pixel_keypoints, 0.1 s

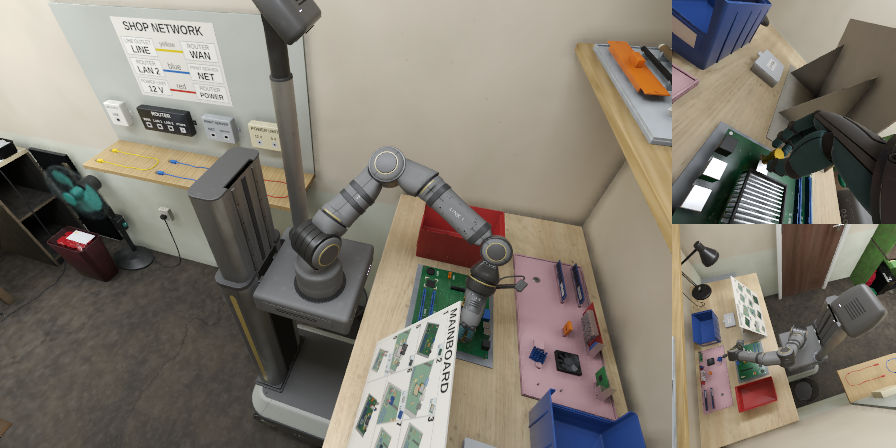R 312 260 825, 3 72 69, -56 58 -58, 15, tips 12 25 106, 21 52 106, 5 53 105. Base. Camera 839, -3 -72 -69

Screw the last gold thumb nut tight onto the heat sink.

R641618499626647505629672493t500496499i499504500m500504500 B500500500
